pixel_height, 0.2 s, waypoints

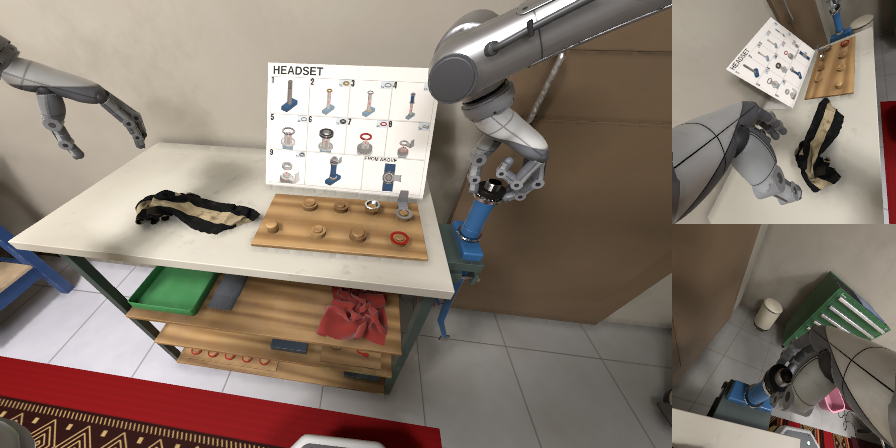R 282 259 382, 0 100 1, 95 1 -32, 38, tips 14 22 134, 26 78 135, 6 76 135, -11 45 61. L -434 214 458, 0 100 0, -82 0 -57, 81, tips 11 -2 134, 25 -100 136, 7 -100 135, -11 -100 131. Base. Head 5 42. Camera 391, 0 67 74, 100 0 0

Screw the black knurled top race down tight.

R491188131498557500485t503533490i497484496m500488496r500501500 L107145177500500500499t500501500i500500500m500500500r500500500 B500500500
